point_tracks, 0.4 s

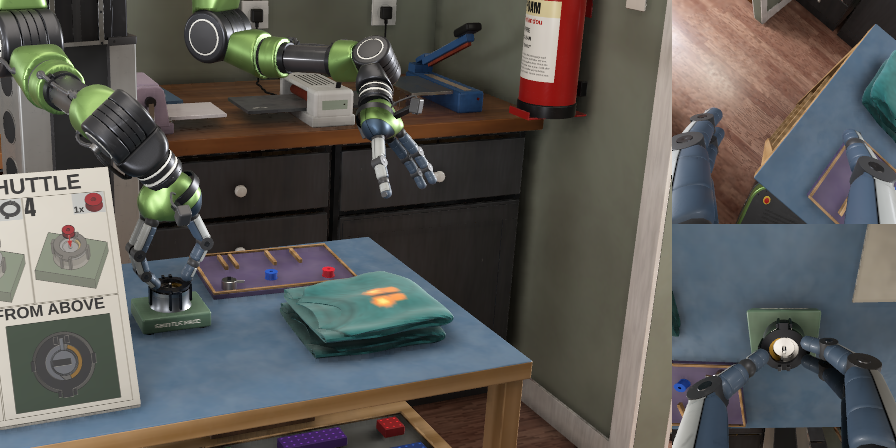R -237 72 1524, -5 94 33, -88 12 -45, 35, tips 0 -25 145, 12 27 146, -12 26 146. L 120 -69 1822, 38 92 -6, -52 16 -84, 126, tips 0 75 145, 12 -74 147, -12 -74 147. Base. Camera 1497, 3 -95 -32
0: (168.8, 193.3, 1.484)
1: (187.3, 270.4, 1.536)
2: (151.0, 275.7, 1.512)
3: (0.000, -0.025, 0.145)
4: (0.012, 0.027, 0.146)
5: (-0.012, 0.026, 0.146)
10: (378.4, 118.4, 1.829)
11: (384.5, 188.3, 1.761)
12: (424.2, 177.6, 1.883)
13: (0.000, 0.075, 0.145)
14: (0.012, -0.074, 0.147)
15: (-0.012, -0.074, 0.147)
base: (0.000, 0.000, 0.000)

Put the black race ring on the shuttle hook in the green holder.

0: (168.4, 193.6, 1.484)
1: (187.1, 270.7, 1.536)
2: (150.4, 276.0, 1.511)
3: (0.000, -0.027, 0.145)
5: (-0.012, 0.027, 0.146)
10: (378.4, 118.3, 1.829)
11: (384.5, 188.2, 1.761)
12: (424.2, 177.6, 1.883)
